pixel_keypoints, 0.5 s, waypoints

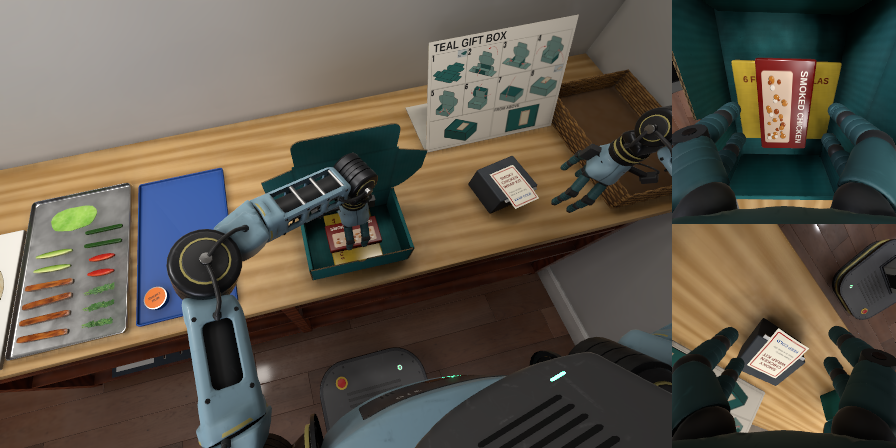R 547 -88 756, -11 37 92, -46 81 -37, 90, tips 18 -53 131, 19 52 131, -19 53 131, -19 -53 131. L 39 4 803, 2 42 91, -23 -88 41, 86, tips 19 52 131, 19 -51 131, -19 -51 132, -19 51 132. Base. Camera 1681, -2 -42 -91

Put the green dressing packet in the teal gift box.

R777400499735415501726472498t500500500i500500500m500500500r500500500 L464481431460491438479542443t500501500i500500500m500500500r500501500 B500500500
